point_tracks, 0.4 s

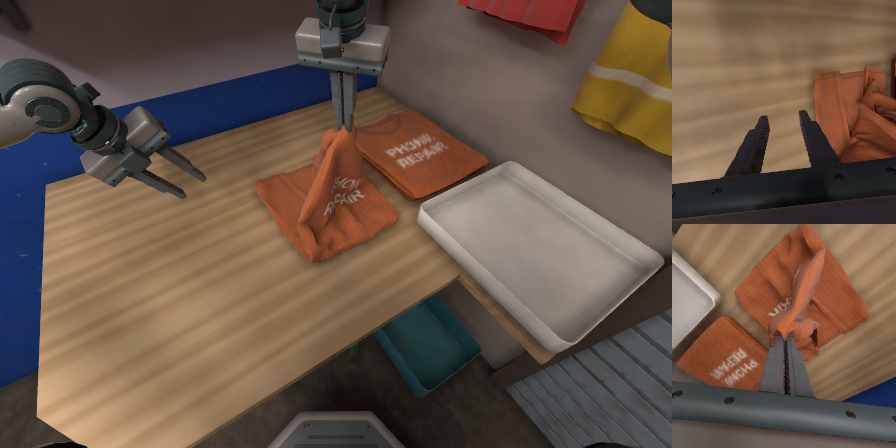R 18 -192 557, 5 48 87, -95 -24 19, 3. L -305 -83 612, 27 30 91, 76 -65 -1, 44. Base. Head 0 50. Camera 1349, 0 -64 -77
0: (342.4, 59.8, 0.452)
1: (350.3, 122.3, 0.555)
2: (338.4, 120.1, 0.559)
10: (137.1, 152.7, 0.502)
11: (199.8, 172.7, 0.611)
12: (176.6, 192.9, 0.612)
base: (0.000, 0.000, 0.000)
head: (0.000, 0.873)

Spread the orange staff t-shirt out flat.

0: (353.8, 56.9, 0.440)
1: (360.7, 123.0, 0.540)
2: (348.9, 120.3, 0.545)
10: (137.1, 152.8, 0.502)
11: (199.7, 172.8, 0.612)
12: (176.5, 192.9, 0.612)
